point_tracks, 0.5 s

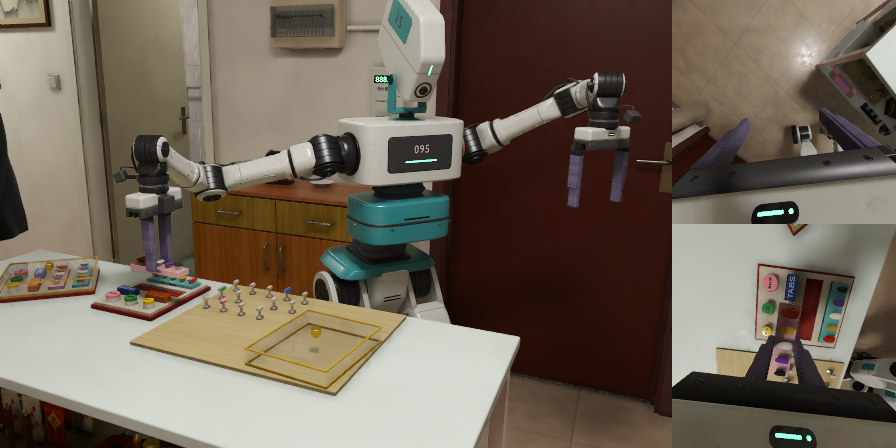R -400 89 1378, 0 97 24, 45 -21 87, 35. L 603 -58 1418, 0 97 25, -90 11 -43, 128. Base. Camera 538, 0 -97 -25
0: (154.4, 210.5, 1.350)
1: (149.3, 265.6, 1.354)
2: (166.4, 259.1, 1.402)
10: (599.9, 146.4, 1.389)
11: (570.9, 200.8, 1.387)
12: (616.3, 195.1, 1.450)
base: (0.000, 0.000, 0.000)

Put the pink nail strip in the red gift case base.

0: (153.4, 227.8, 1.431)
1: (149.5, 279.3, 1.439)
2: (163.8, 273.0, 1.483)
10: (599.8, 146.7, 1.388)
11: (570.9, 201.1, 1.386)
12: (616.3, 195.4, 1.450)
base: (0.000, 0.000, 0.001)
